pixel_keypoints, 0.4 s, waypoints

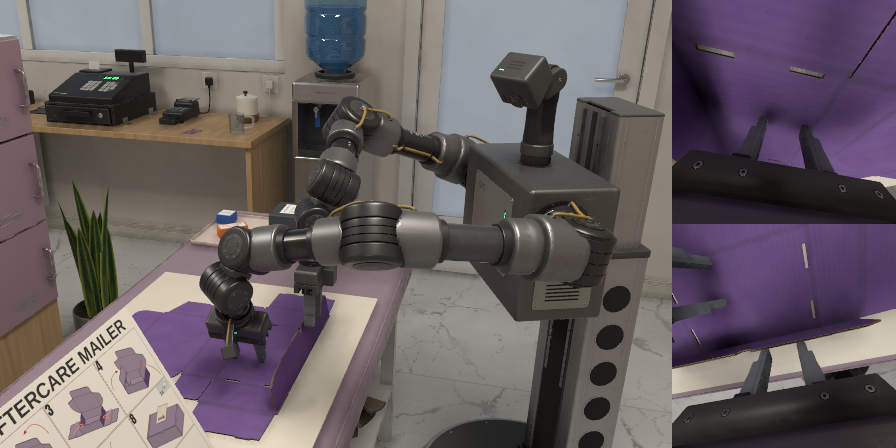R -47 185 1363, -2 94 35, 25 -34 91, 36. L -173 256 1327, 10 70 71, -97 -10 23, 44. Base. Camera 736, 1 -93 -36

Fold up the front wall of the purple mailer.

R463571512456659513465640512 L401648504397697504430704503 B500500500
